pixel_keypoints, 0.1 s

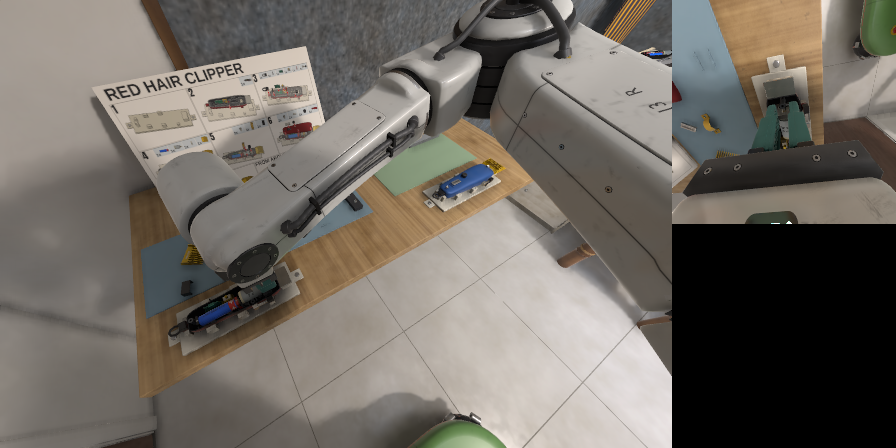R -132 102 419, 1 58 82, 49 71 -50, 17. Base. Head -28 54. Camera 1302, 0 -58 -81

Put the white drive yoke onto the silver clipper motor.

R407535509426571503432591511 B500500500
